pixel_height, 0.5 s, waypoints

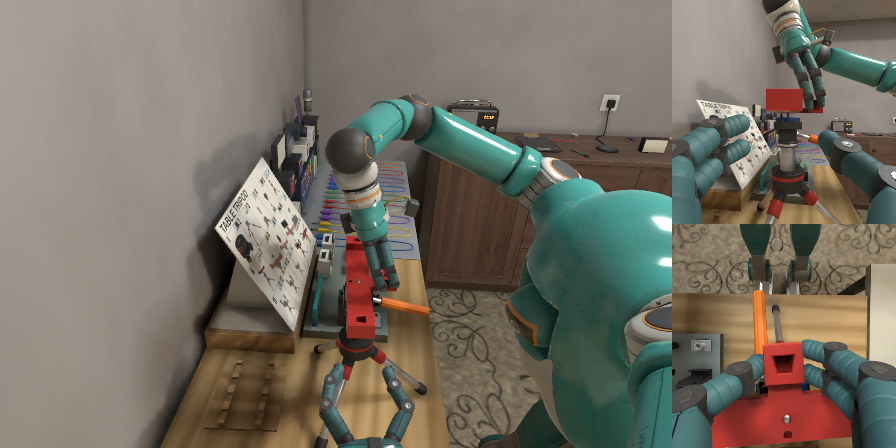R 95 449 652, 31 95 -6, -2 -5 -100, 24, tips 0 -21 144, 12 20 146, -12 20 146. L 46 498 467, -4 -35 94, 100 4 6, 56, tips 0 37 145, 12 -36 146, -12 -36 146. Base. Camera 747, 1 47 88, 100 -1 0

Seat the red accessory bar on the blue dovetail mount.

R385281285499501501485t500533483i500473488m500472487 L362376248500500501501t500500500i500500500m500500500 B500500500
